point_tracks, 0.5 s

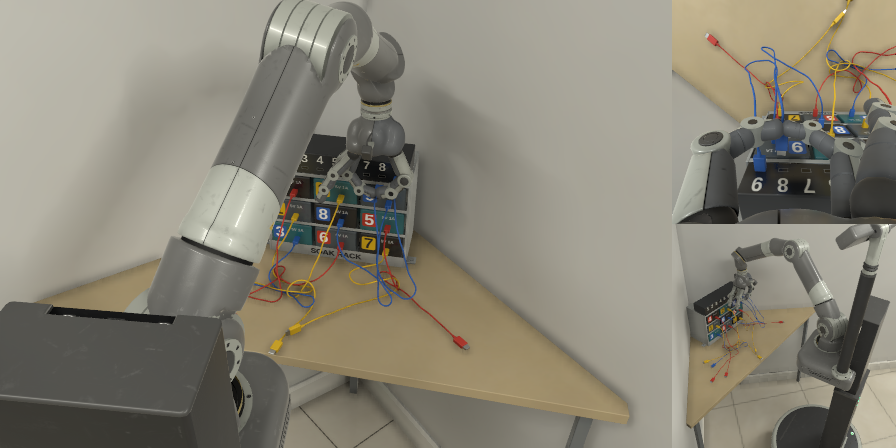R 80 -58 1296, 2 86 52, -96 -13 25, 0, tips 0 -12 158, 30 106 170, 0 7 161, -30 106 170. Base. Camera 955, -1 -81 -59
0: (374.8, 140.4, 1.234)
1: (379.0, 195.3, 1.293)
2: (369.5, 194.2, 1.298)
3: (0.000, -0.012, 0.158)
4: (0.030, 0.106, 0.170)
5: (0.000, 0.007, 0.161)
6: (-0.030, 0.106, 0.170)
base: (0.000, 0.000, 0.000)

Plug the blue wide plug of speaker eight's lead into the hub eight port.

0: (375.1, 137.4, 1.246)
1: (379.8, 191.7, 1.306)
2: (370.3, 190.8, 1.310)
3: (0.000, -0.004, 0.153)
4: (0.030, 0.102, 0.173)
5: (0.000, -0.007, 0.152)
6: (-0.030, 0.102, 0.173)
